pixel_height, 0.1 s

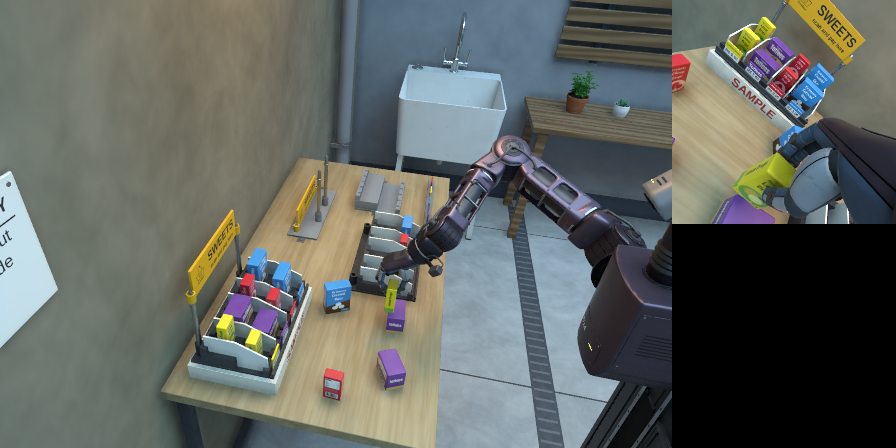R 167 815 874, 0 100 -1, -98 0 22, 19, tips 13 22 105, 20 53 105, 5 52 106, -9 35 48, -18 35 43. Base. Camera 965, 2 58 81, 100 -4 0

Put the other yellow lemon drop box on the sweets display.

R386267158500500500485t501519494i499492497m500490496r500500500l501499500 B500500500
